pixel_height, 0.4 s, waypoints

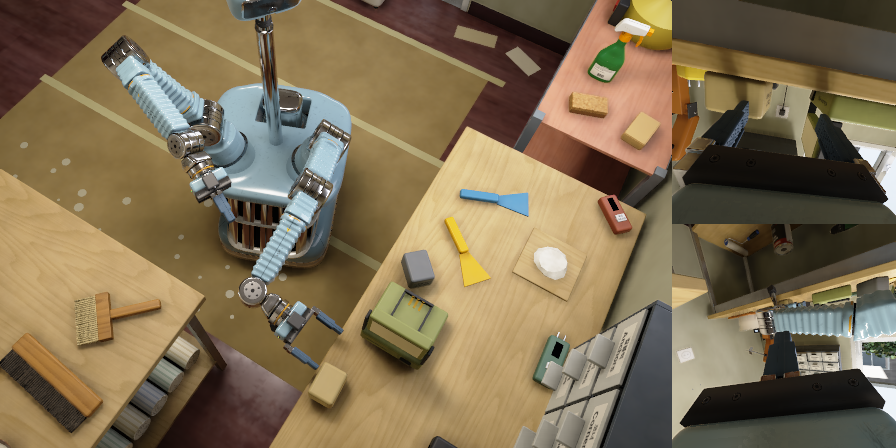R -225 1280 648, 53 30 -79, 83 0 56, 0. L 25 1351 332, 81 18 -55, 56 0 83, 94. Camera 1395, 3 90 44, 100 -4 0

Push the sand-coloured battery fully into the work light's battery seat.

R229216114500500500501 L326354073516551507500
